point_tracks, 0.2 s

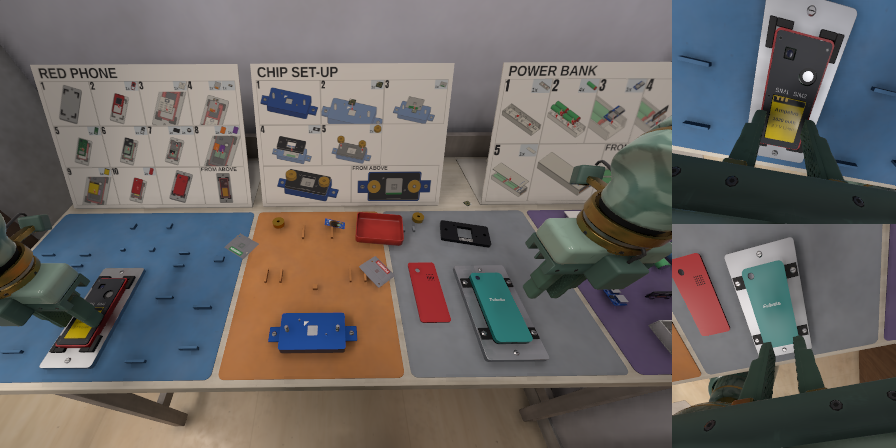R 289 89 375, 0 67 74, 100 -1 1, 21. L -408 148 425, -1 68 73, 100 0 1, 38. Base. Head 0 48. Camera 451, 0 -67 -74
0: (608.9, 231.2, 0.286)
1: (528.8, 287.2, 0.375)
2: (557.9, 286.9, 0.375)
10: (9.3, 276.6, 0.337)
11: (94.9, 317.1, 0.425)
12: (57.5, 317.3, 0.425)
base: (0.000, 0.000, 0.000)
head: (0.002, 0.832)

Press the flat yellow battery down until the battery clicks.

0: (609.1, 231.3, 0.286)
1: (528.9, 287.3, 0.375)
2: (558.0, 286.9, 0.375)
10: (2.5, 272.2, 0.330)
11: (90.9, 314.3, 0.418)
12: (52.9, 314.5, 0.418)
